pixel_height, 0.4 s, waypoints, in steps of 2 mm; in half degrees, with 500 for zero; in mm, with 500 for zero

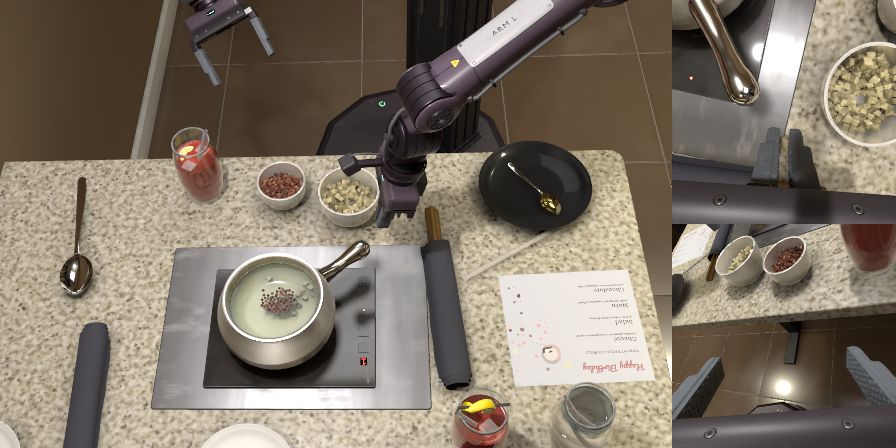R -246 1099 1116, 43 61 -67, -89 40 -21, 110. L 8 1119 769, -23 97 -3, -12 0 99, 7. Camera 1975, -5 83 56, 100 6 0

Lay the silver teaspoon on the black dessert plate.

R241064438500500500500 L360192424498497512501
